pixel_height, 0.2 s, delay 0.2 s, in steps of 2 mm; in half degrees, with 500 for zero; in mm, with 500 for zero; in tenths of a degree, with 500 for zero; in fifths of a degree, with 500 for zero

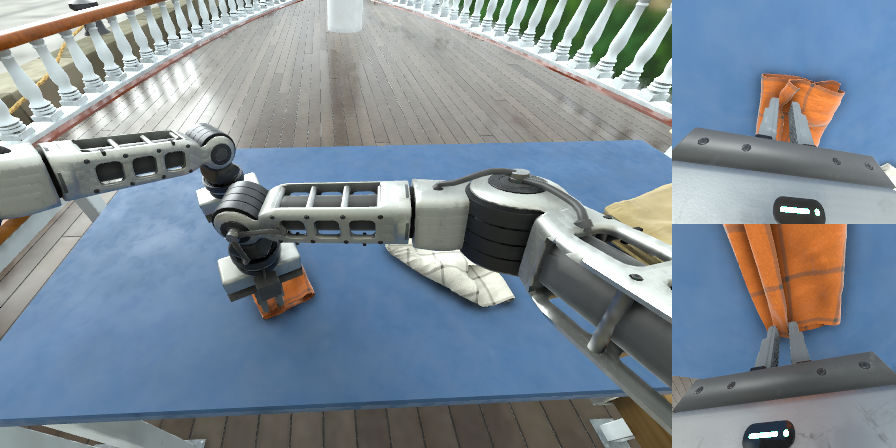R -111 446 257, 0 100 0, 90 0 43, 15. L -193 447 429, 4 100 7, 90 -7 43, 16. Base. Head 2 45. Camera 1274, 0 71 71, 100 0 0

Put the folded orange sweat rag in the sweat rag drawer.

R273299414500500500531 L248228413498500505530 B500500500
